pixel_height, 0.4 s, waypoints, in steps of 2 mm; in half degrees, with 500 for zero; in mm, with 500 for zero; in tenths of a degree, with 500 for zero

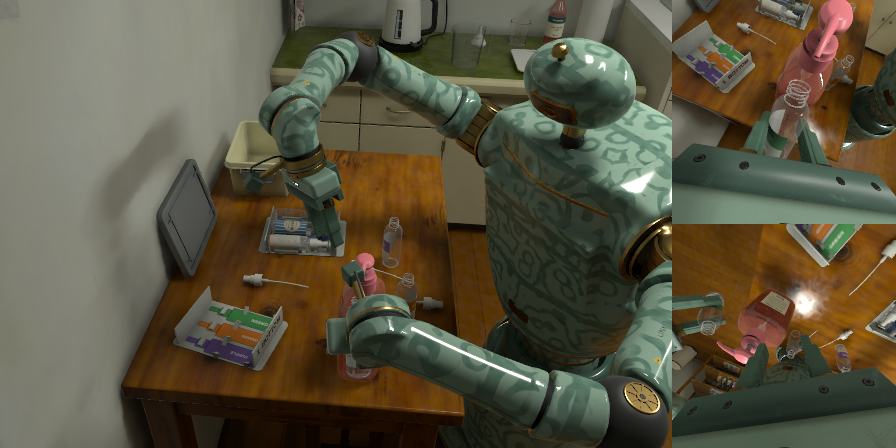R -5 609 776, 28 95 -12, -49 25 84, 46. L 43 692 623, -9 76 64, 99 2 11, 37. Base. Camera 1618, 1 60 80, 100 -1 0

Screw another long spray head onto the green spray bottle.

R288236474514530504500 L350310490507472513495 B500500500
